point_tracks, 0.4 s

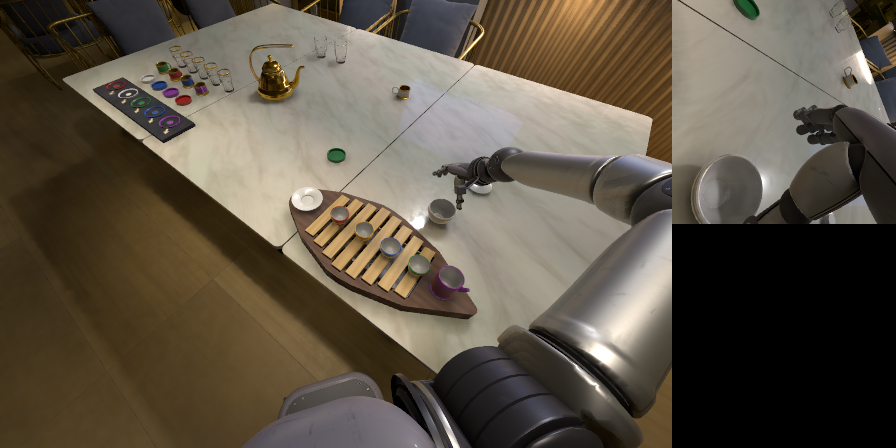R 309 -92 726, 0 58 82, -26 -79 56, 81, tips 13 -20 99, 20 106 95, 3 103 103, -12 101 98. Base. Head -15 55. Camera 674, 0 -57 -82
0: (464.1, 155.8, 0.628)
1: (456.2, 203.5, 0.698)
2: (438.0, 177.4, 0.754)
3: (0.013, -0.020, 0.099)
4: (0.020, 0.106, 0.095)
5: (0.003, 0.103, 0.103)
6: (-0.012, 0.101, 0.098)
base: (0.000, 0.000, 0.000)
head: (-0.262, 0.958)

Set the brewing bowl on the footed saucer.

0: (458.1, 172.1, 0.667)
1: (451.2, 215.7, 0.737)
2: (434.3, 190.0, 0.793)
5: (0.003, 0.102, 0.103)
